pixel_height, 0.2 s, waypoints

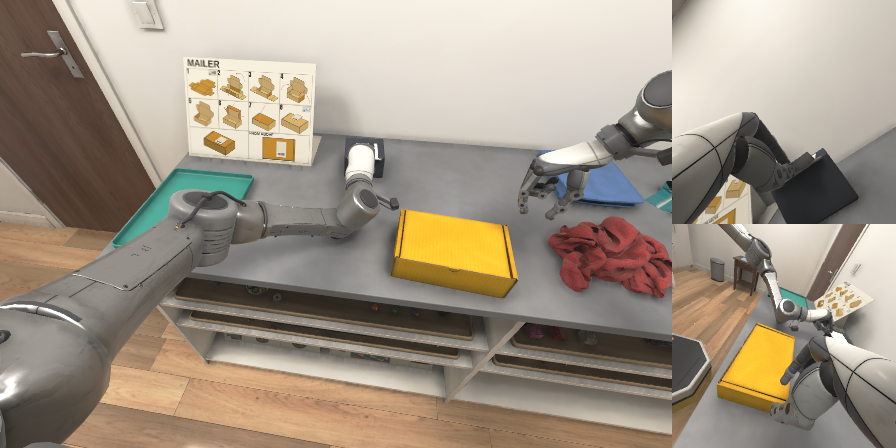R 405 424 444, -5 98 -20, -92 4 39, 16, tips 15 28 134, 16 74 135, 7 47 80, -11 43 71. L 80 497 732, 4 56 83, -3 83 -56, 0, tips 18 -46 133, 18 -56 135, 7 -48 69, -11 -46 61. Base. Head 9 46. Camera 589, 0 72 69, 100 0 0

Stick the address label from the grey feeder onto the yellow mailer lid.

R538210166500500500501t500500500i500500500m500500500r500501500 L365149138509500499500t503472485i507532481m500500499r500500500 B500501500 E501499
